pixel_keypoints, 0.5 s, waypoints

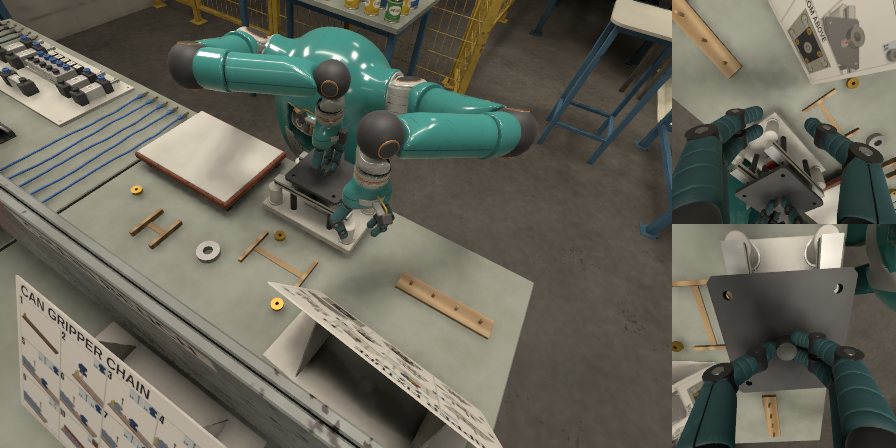R -27 -135 852, -8 61 79, 53 -65 55, 13, tips 0 -15 145, 12 15 146, -12 16 146. L 46 11 701, -8 61 79, -95 19 -25, 46, tips 0 32 145, 12 -31 146, -12 -31 147. Base. Camera 765, 8 -61 -79

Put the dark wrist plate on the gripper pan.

R491360505486422509490415500t500522489i500482492m500480491 L531446500505512499537501501t500500500i500500500m500500500 B500500500
